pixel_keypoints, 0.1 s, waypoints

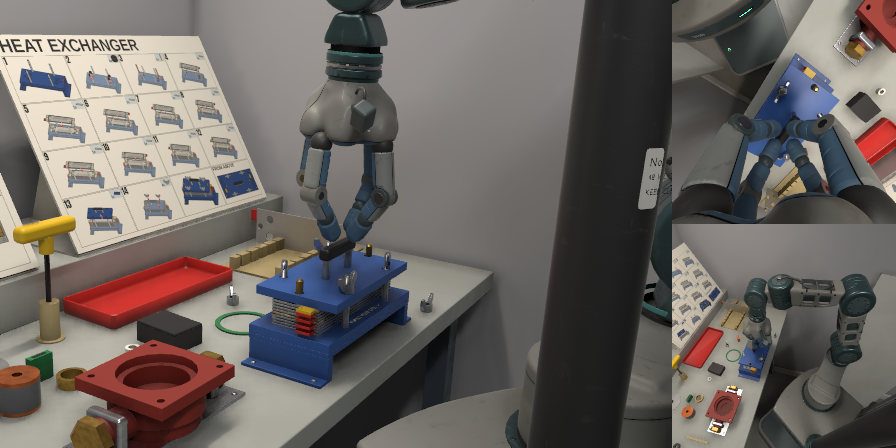R 7 -1 859, -7 96 28, -77 -23 59, 17, tips 0 -18 157, 17 0 158, 0 18 157, -18 0 158. Base. Camera 369, 5 -96 -26

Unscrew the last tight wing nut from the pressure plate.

R521344468512515465505496485t500500500i500500500m500500500r500500500 B500500500
